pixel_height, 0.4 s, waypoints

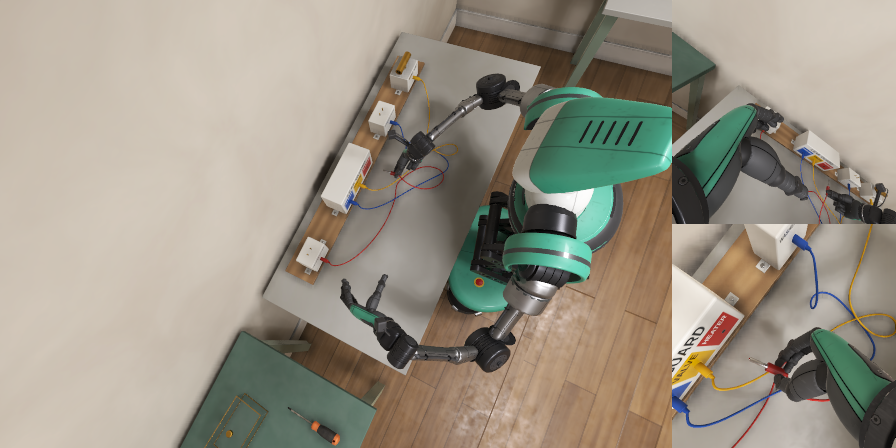R -36 1321 594, -49 73 -47, 17 61 77, 7, tips 15 37 123, 23 60 125, 6 59 124, -10 43 56, -22 42 51. L -133 1042 156, 4 36 93, 97 -25 6, 96, tips 15 12 123, 21 -106 124, 4 -106 125, -13 -107 122, -28 -104 102. Base. Camera 1402, -19 94 29, 98 20 0

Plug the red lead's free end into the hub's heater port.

R385172062470511477493t502512496i499492498m500495498r500500500l500500500 L363280360 B500500500
